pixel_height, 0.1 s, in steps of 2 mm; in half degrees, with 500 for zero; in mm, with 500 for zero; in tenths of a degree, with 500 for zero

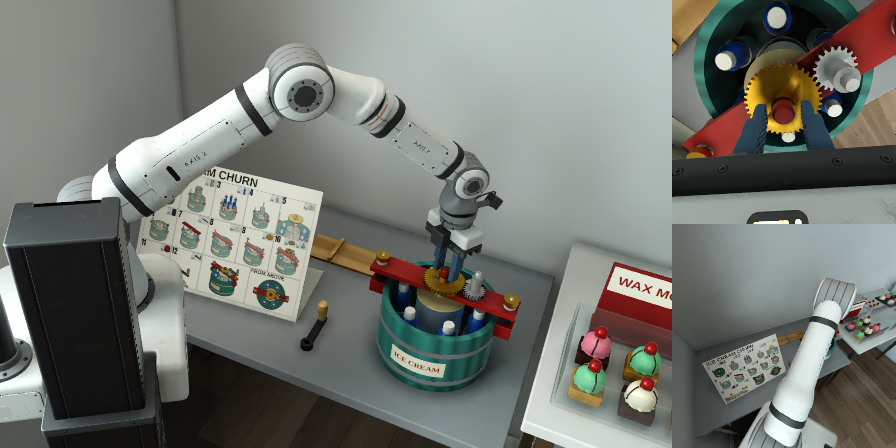R 275 882 1059, 0 100 0, 55 0 -83, 34. Base. Camera 1852, 4 59 80, 100 -6 0

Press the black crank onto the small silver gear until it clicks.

R446260495500499500500
